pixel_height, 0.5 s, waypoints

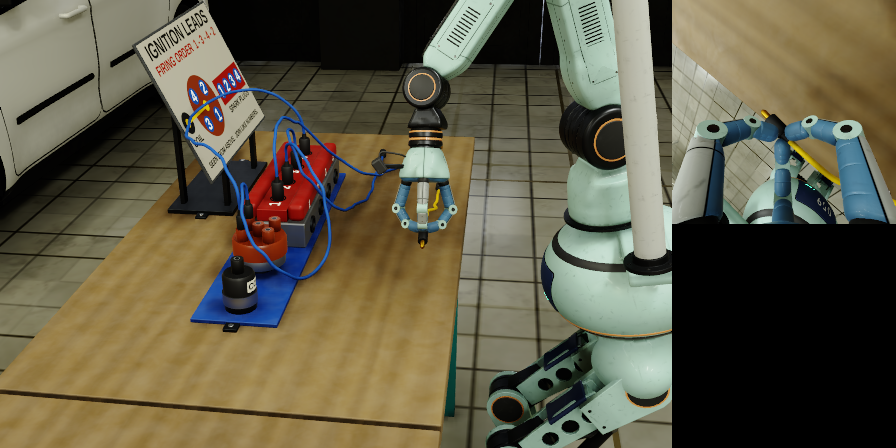R 132 680 1428, -5 92 -40, 13 40 91, 10, tips 0 -16 130, 11 4 132, -11 4 132. Base. Camera 770, -1 42 91, 100 3 0

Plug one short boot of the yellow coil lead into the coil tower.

R426247111537482496490t500504499i487496491m512496491 B500500500
